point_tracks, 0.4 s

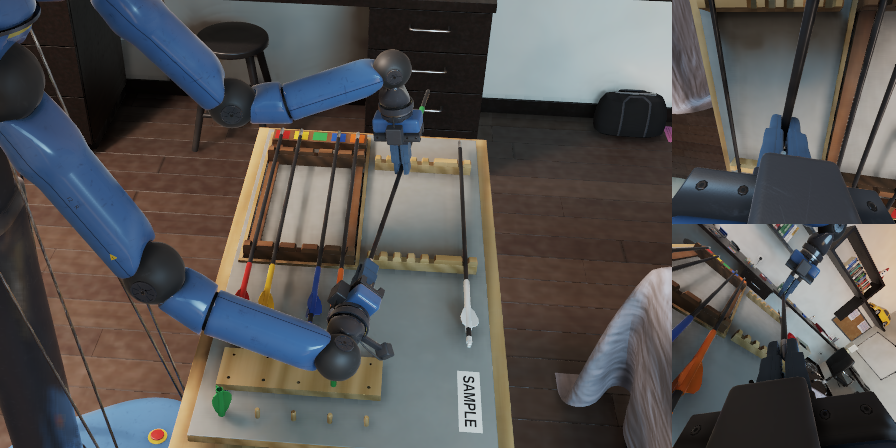R 56 83 1627, 24 -59 77, 56 -57 -60, 9. L 138 -120 1894, 13 81 57, -96 -4 27, 8. Base. Camera 1229, 1 -79 -61
0: (351.1, 313.7, 1.534)
1: (361.5, 273.5, 1.636)
2: (370.9, 264.9, 1.619)
10: (396.1, 114.8, 1.825)
11: (394.8, 165.2, 1.898)
12: (408.0, 165.5, 1.890)
base: (0.000, 0.000, 0.000)

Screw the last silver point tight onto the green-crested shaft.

0: (351.1, 313.8, 1.535)
1: (361.6, 271.1, 1.633)
2: (370.5, 267.4, 1.623)
10: (396.0, 114.7, 1.825)
11: (396.6, 165.2, 1.897)
12: (406.0, 165.4, 1.891)
